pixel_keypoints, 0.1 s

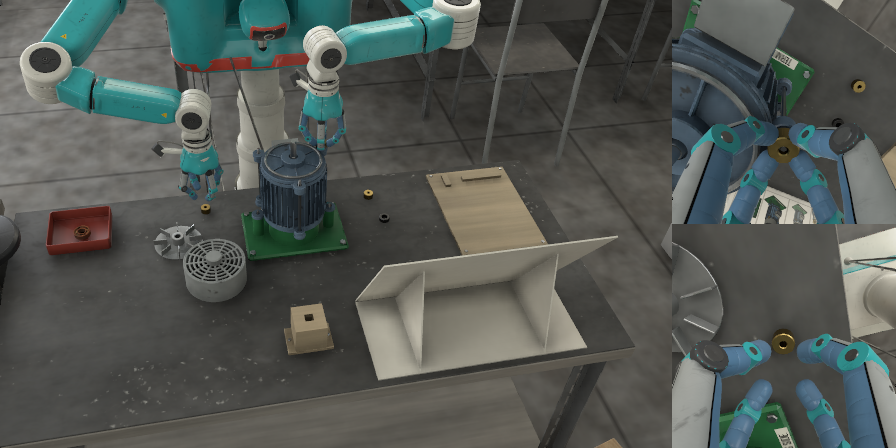R -297 -74 1603, -4 73 69, 76 -43 49, 30, tips 0 -22 123, 22 0 123, 0 22 123, -22 0 123. L -29 -173 1494, -4 73 69, 6 -68 73, 16, tips 0 14 123, 15 0 123, 0 -15 123, -14 0 122. Base. Camera 1118, 4 -73 -69

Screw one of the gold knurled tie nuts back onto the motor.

R362385500356457499377441501i500500500m500500500r500500500 L487302500488371495482379504t500482490i475501485m501525484r524501485
